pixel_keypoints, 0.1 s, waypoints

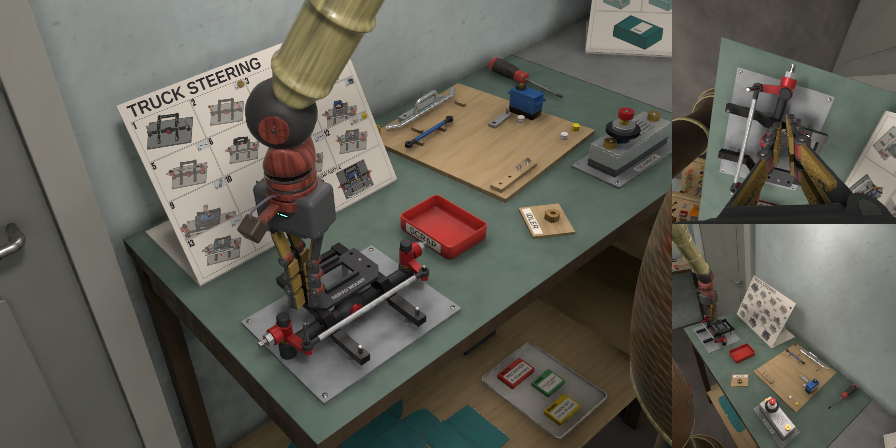R -38 93 971, 9 79 61, -84 -26 47, 7. Base. Camera 1621, -7 -79 -61

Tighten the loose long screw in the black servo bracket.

R460494503473605500466591504 B501500500
